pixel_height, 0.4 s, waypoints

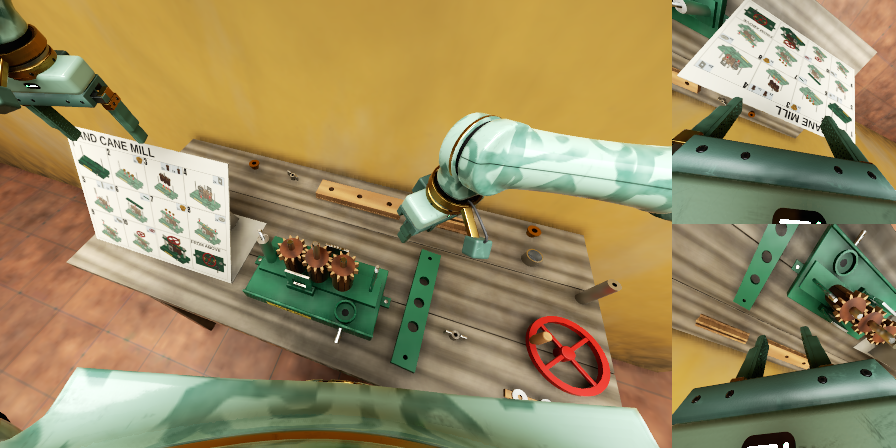R 147 399 263, -8 98 16, -90 0 -43, 46. L -398 282 384, 0 99 15, -100 -1 6, 110. Base. Camera 622, 0 82 57, 100 0 0

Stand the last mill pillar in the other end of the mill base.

R497243203494500496500 L104132340500500500500 B500500500
